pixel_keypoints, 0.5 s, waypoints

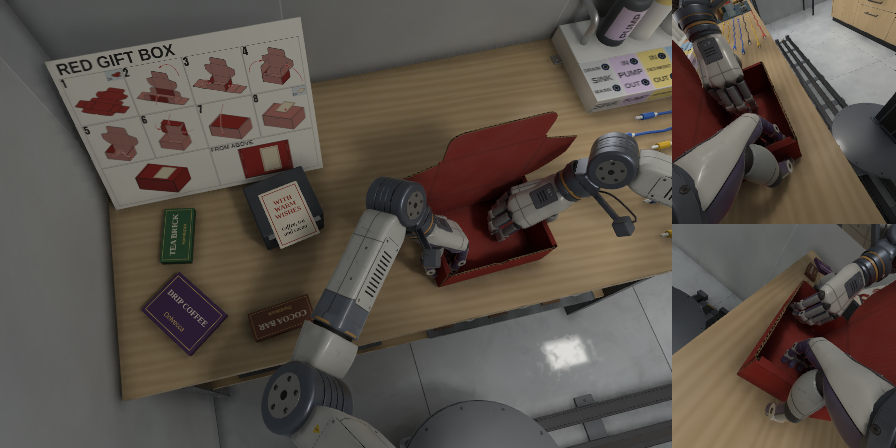R 354 9 967, 7 34 94, -96 28 -3, 66, tips 15 6 125, 21 87 125, 4 87 125, -12 88 122, -27 90 109. L 188 87 926, -4 68 74, -95 20 -23, 9, tips 16 -39 122, 20 -62 124, 4 -64 124, -13 -65 121, -28 -64 109. Base. Camera 921, 0 -37 -93

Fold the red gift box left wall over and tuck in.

R698474512704499509658520512t500500500i500500500m499504501r500500500l500500500 L602487551594575511603571509t501484494i500511497m500505499r500501500l500503500 B500500500
